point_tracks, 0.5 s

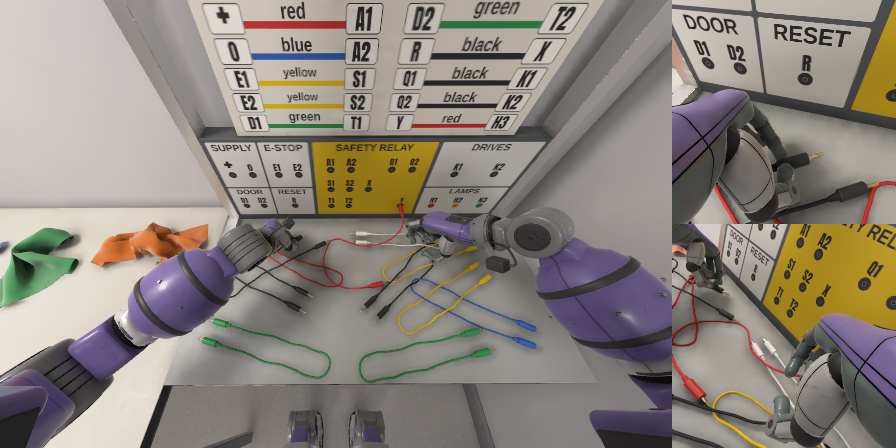R 189 59 521, -25 60 76, -57 -72 39, 12, tips 18 28 107, 18 66 107, 6 44 74, -10 40 66. L -115 49 614, 47 39 79, 54 58 -61, 1, tips 19 -34 107, 18 -56 109, 7 -45 63, -10 -43 55. Base. Head 0 52. Camera 1361, 0 -62 -79
0: (449.2, 216.0, 0.431)
1: (421.3, 253.7, 0.515)
2: (411.5, 243.2, 0.527)
3: (0.018, 0.028, 0.107)
4: (0.018, 0.066, 0.107)
5: (0.006, 0.044, 0.074)
6: (-0.010, 0.040, 0.066)
10: (261.1, 223.6, 0.520)
11: (294.8, 243.1, 0.608)
12: (291.5, 238.3, 0.621)
13: (0.019, -0.034, 0.107)
14: (0.018, -0.056, 0.109)
15: (0.007, -0.045, 0.063)
16: (-0.010, -0.043, 0.055)
base: (0.000, 0.000, 0.000)
head: (0.000, 0.907)

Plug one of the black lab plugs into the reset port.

0: (449.1, 216.0, 0.431)
1: (421.3, 253.7, 0.515)
2: (411.5, 243.2, 0.528)
3: (0.018, 0.028, 0.106)
6: (-0.010, 0.040, 0.065)
10: (236.9, 223.6, 0.466)
11: (282.7, 239.0, 0.552)
12: (277.6, 237.7, 0.564)
13: (0.021, -0.055, 0.094)
14: (0.023, -0.036, 0.094)
16: (-0.010, -0.044, 0.055)
